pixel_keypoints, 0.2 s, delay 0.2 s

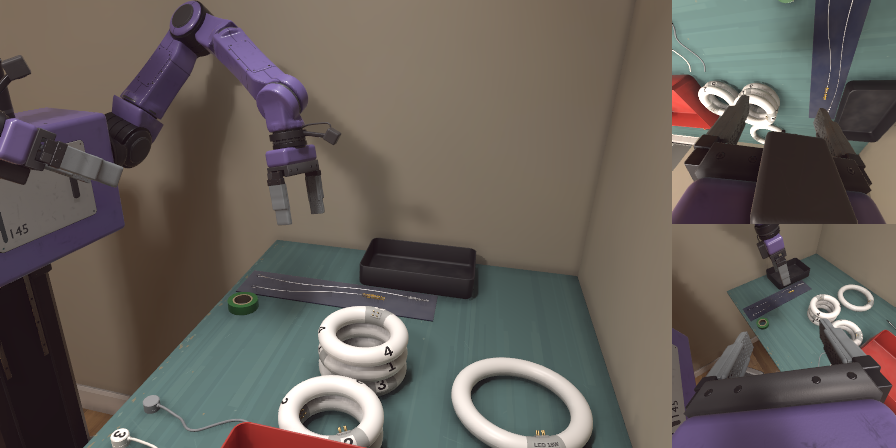R -329 -70 697, 67 29 69, 69 11 -72, 94. L -65 -21 954, 15 98 15, 54 -21 81, 94. Base. Camera 573, 0 -92 -39

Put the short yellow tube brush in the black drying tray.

R164370500 L457425522508482510463529567 B500500500
